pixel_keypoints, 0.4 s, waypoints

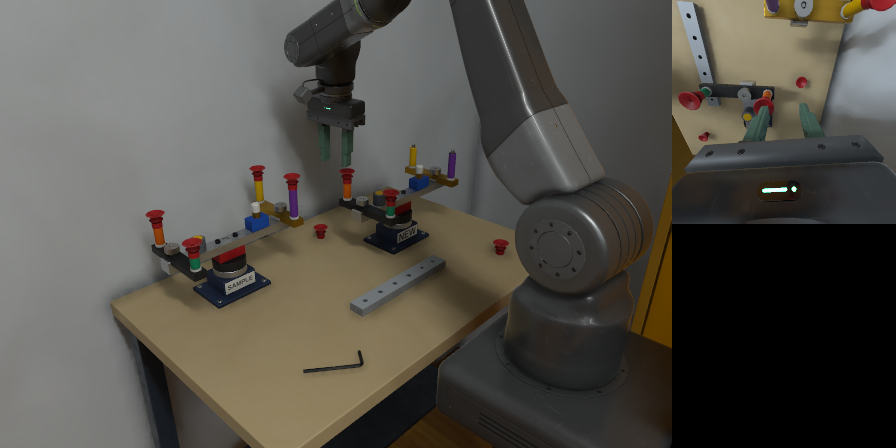R 0 -135 1131, 0 89 46, -79 -29 55, 43. Base. Camera 1380, -2 -90 -44

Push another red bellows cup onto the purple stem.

R483329542498415544469409533 B500500500
